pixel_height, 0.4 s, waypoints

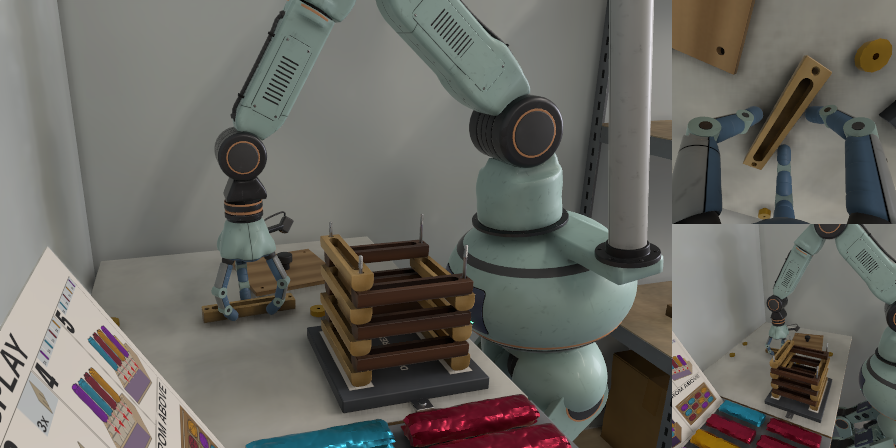R -143 421 880, 1 100 0, 33 0 -94, 56, tips 0 -36 146, 31 18 147, -31 18 146. Base. Camera 444, 0 31 95, 100 0 0

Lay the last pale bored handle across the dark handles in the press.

R249303023500500500468t500513500i490494500m510494500 B500500500
